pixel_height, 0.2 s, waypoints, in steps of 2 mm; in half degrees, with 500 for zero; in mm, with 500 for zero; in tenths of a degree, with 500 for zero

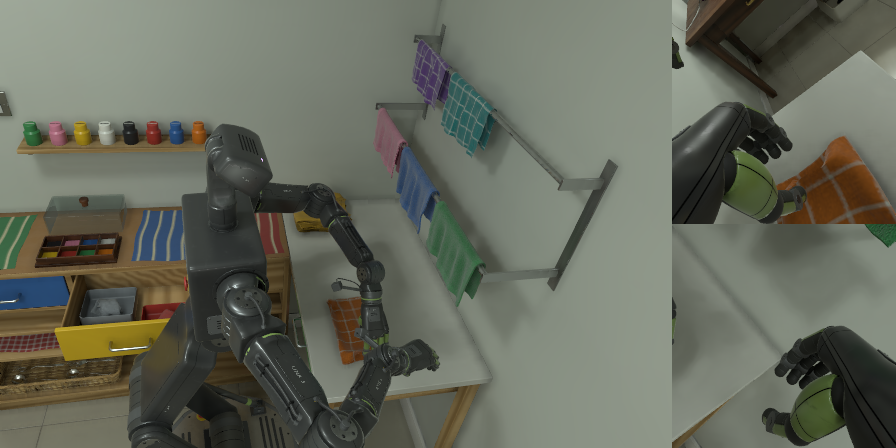R 308 1051 798, 25 95 19, 75 -32 58, 35, tips 15 22 124, 21 71 125, 4 71 125, -13 73 122, -28 75 109. L 196 1154 943, -1 100 5, -20 -5 98, 39, tips 15 -20 124, 21 -74 125, 4 -74 125, -13 -74 122, -27 -77 109. Base. Camera 1383, 6 60 79, 100 -10 0

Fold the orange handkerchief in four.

R414365166500500500501t500500500i500500500m500499500r500500500l500500500 L363346108500500500501t500499500i500500500m500500500r500499500l500500500 B500500500
